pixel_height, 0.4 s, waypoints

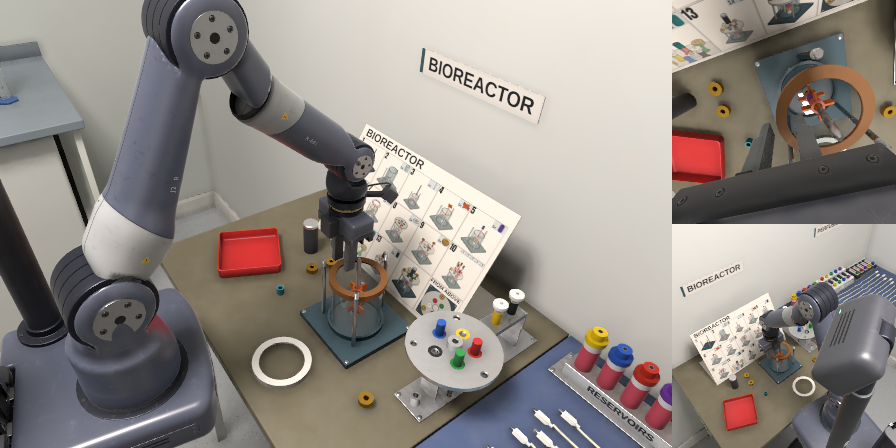R 28 633 724, -1 100 0, 57 0 -82, 28. Base. Camera 772, 1 60 80, 100 -2 0

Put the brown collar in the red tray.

R342260135500500500500
